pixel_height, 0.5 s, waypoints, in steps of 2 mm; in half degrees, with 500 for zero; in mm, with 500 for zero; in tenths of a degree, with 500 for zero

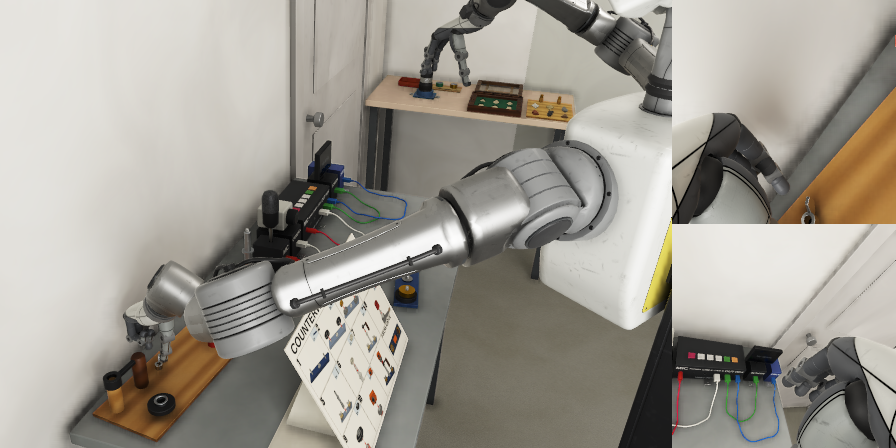R 261 379 1430, 0 100 0, -59 0 80, 104, tips 9 -10 133, 25 112 135, 7 113 135, -11 113 131. L -332 825 981, 0 100 0, 77 0 -64, 21, tips 14 -25 134, 16 -76 135, 7 -47 80, -11 -43 72. Base. Camera 1703, 1 48 88, 100 -3 0

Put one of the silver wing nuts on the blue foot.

R444074662500500500500 L156347439500500500499t500500500i499500500m500500500r500500501 B500500500
